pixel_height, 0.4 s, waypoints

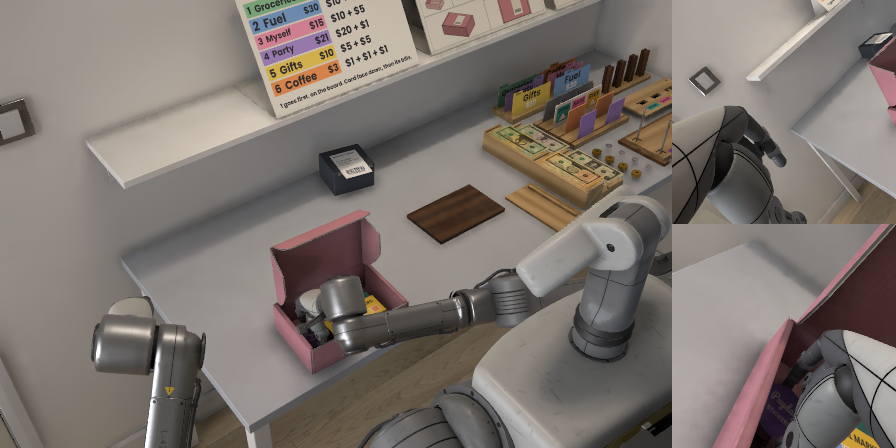R -83 1166 1051, -1 100 1, -49 -2 87, 35, tips 13 14 134, 17 82 135, 7 49 68, -11 46 61. L -330 901 798, -7 97 22, 29 23 -93, 34, tips 13 -16 134, 16 -85 135, 7 -47 80, -11 -43 71. Base. Camera 1198, -2 63 77, 100 3 0

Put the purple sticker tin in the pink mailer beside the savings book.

R312339020500500500485t499518497i501483497m500500500r500499500 L148345296500500500501t499500500i500500500m500501500r500500500 B500500500
